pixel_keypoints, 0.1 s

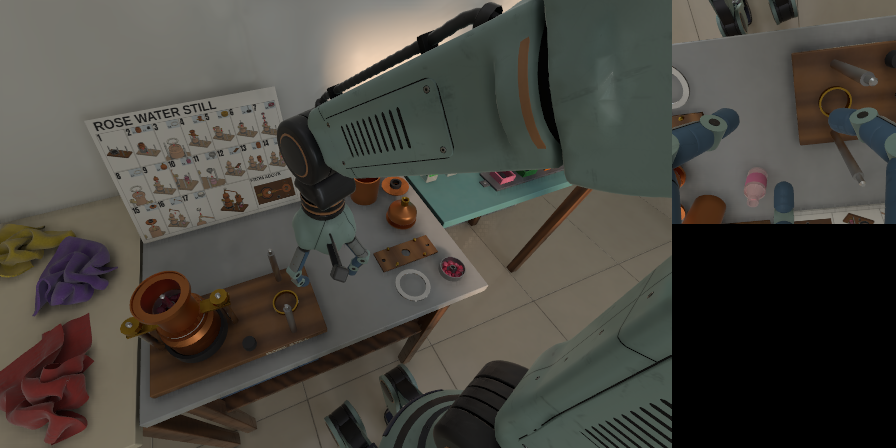R -19 67 524, -1 62 78, -96 -22 16, 79, tips 0 -47 147, 41 24 147, -41 24 147. Base. Camera 627, 0 -63 -78

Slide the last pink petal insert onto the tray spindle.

R520489542543561534489540538t500500500i500500500m499501500
